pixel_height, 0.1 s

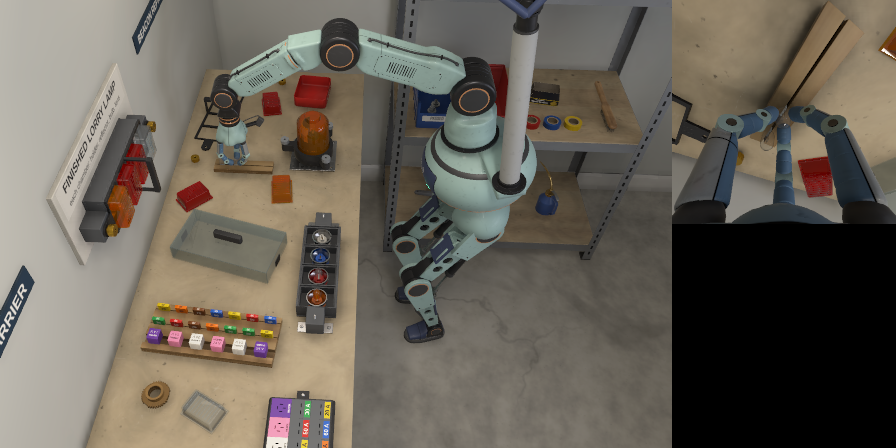R -302 1285 1373, -1 100 0, -6 0 -100, 14, tips 0 -16 147, 13 7 147, -13 7 148. Base. Camera 1323, 0 76 65, 100 0 0

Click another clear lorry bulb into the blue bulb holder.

R235158040500500500486t500513493i483490489m517491489 B500500500
